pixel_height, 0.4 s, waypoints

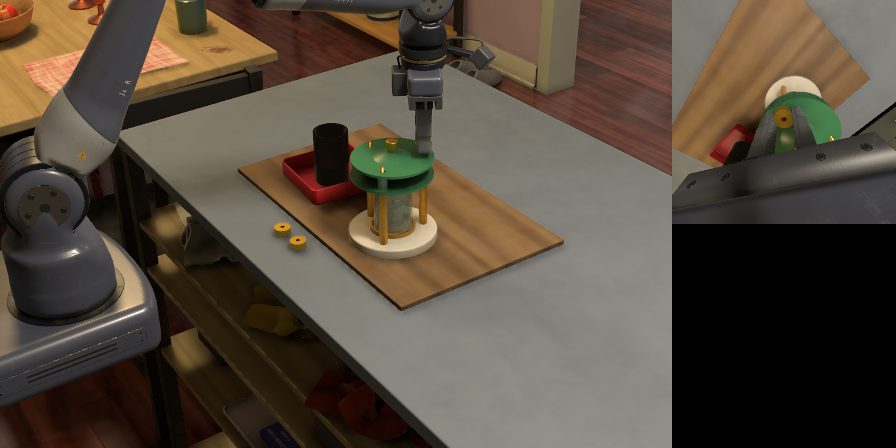R 100 676 1331, 0 100 -1, -2 -1 -100, 23. Base. Camera 842, -2 52 85, 100 4 0

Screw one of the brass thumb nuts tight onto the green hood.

R423140166500596499477
